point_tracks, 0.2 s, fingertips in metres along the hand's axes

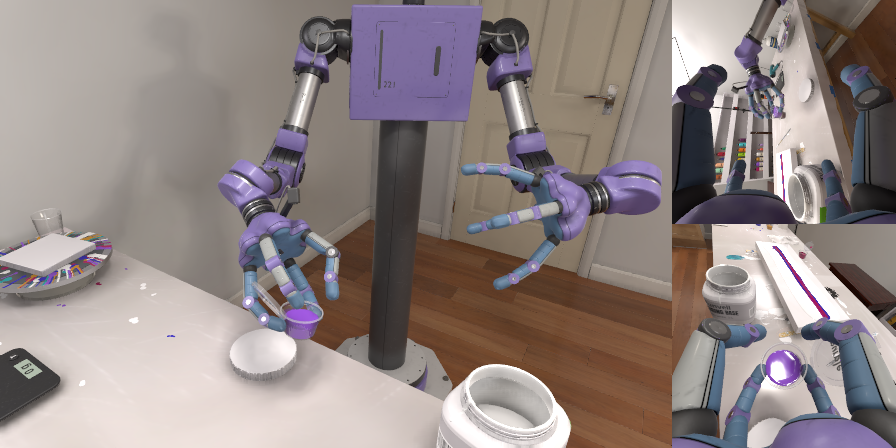R -50 132 726, 45 76 -47, -86 51 0, 76, tips 0 -47 179, 47 0 179, 2 48 179, -48 -2 179. L 281 3 841, -96 26 9, 11 6 99, 195, tips 0 110 179, 110 0 179, 0 -111 179, -110 0 179. Camera 637, 1 -90 -43
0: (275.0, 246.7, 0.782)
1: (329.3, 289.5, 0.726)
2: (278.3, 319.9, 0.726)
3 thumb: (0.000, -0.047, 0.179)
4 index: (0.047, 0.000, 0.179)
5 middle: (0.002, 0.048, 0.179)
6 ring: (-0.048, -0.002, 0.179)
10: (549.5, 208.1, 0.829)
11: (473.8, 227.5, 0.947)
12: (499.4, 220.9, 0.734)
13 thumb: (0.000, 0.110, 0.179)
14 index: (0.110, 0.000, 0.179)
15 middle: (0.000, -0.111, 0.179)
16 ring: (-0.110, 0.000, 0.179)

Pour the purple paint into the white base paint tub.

0: (298.3, 246.9, 0.753)
1: (355.0, 293.5, 0.703)
2: (310.3, 320.3, 0.696)
5 middle: (-0.006, 0.037, 0.176)
6 ring: (-0.037, 0.006, 0.176)
10: (549.6, 208.1, 0.829)
11: (473.9, 227.5, 0.947)
12: (499.6, 220.9, 0.734)
15 middle: (0.000, -0.110, 0.179)
